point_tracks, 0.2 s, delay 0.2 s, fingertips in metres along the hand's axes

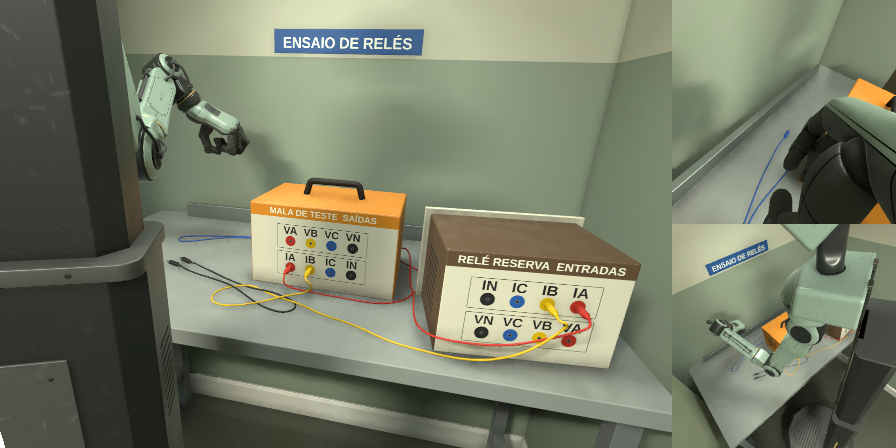R -315 -196 1088, -5 79 61, 100 5 2, 12, tips 22 34 129, 23 79 131, 8 53 89, -13 48 79. Base. Camera 1271, 4 -95 -31
0: (219.7, 114.4, 1.015)
1: (219.7, 154.4, 1.088)
2: (231.0, 155.0, 1.089)
3 thumb: (0.022, 0.034, 0.129)
4 index: (0.023, 0.079, 0.131)
5 middle: (0.008, 0.053, 0.089)
6 ring: (-0.013, 0.048, 0.079)
base: (0.000, 0.000, 0.000)

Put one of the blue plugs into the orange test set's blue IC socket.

0: (219.7, 114.3, 1.014)
1: (219.6, 154.3, 1.088)
2: (231.1, 154.9, 1.088)
5 middle: (0.008, 0.053, 0.090)
6 ring: (-0.013, 0.048, 0.080)
base: (0.093, 0.000, 0.001)
